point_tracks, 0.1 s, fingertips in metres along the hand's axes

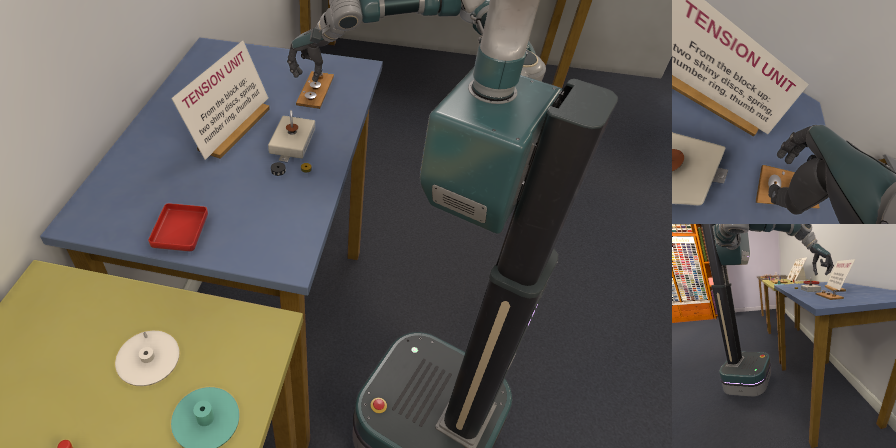R -77 -392 1497, -1 70 72, -86 -38 35, 37, tips 15 21 124, 24 73 126, 6 73 125, -10 41 64, -21 39 59. Base. Camera 1798, 1 -69 -72
0: (304.3, 29.9, 1.411)
1: (314.7, 76.2, 1.487)
2: (296.3, 69.9, 1.507)
3 thumb: (0.015, 0.021, 0.124)
4 index: (0.024, 0.073, 0.126)
5 middle: (0.006, 0.073, 0.125)
6 ring: (-0.010, 0.041, 0.064)
7 little: (-0.021, 0.039, 0.059)
base: (0.000, 0.000, 0.000)

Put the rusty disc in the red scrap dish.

0: (297.9, 33.4, 1.361)
1: (309.1, 81.1, 1.437)
2: (289.8, 74.6, 1.457)
4 index: (0.024, 0.074, 0.126)
6 ring: (-0.010, 0.041, 0.066)
